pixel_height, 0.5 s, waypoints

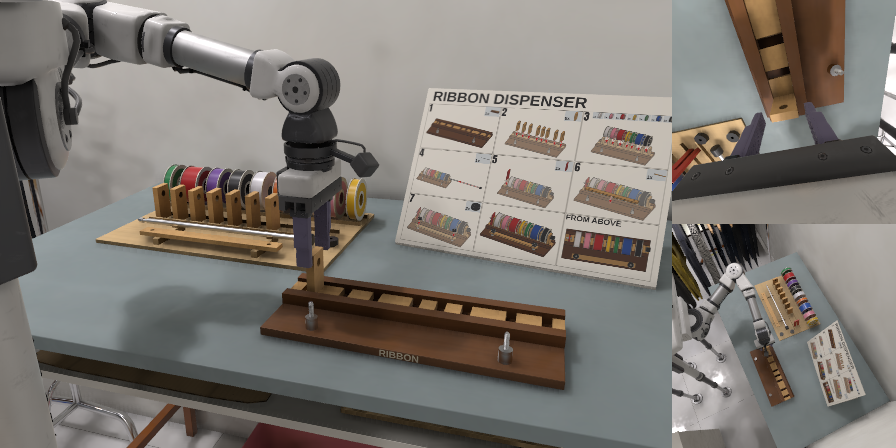R -36 298 736, 0 100 1, -35 1 -94, 56. Base. Camera 383, -1 33 94, 100 2 0

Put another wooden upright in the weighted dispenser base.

R296205122 B500500500
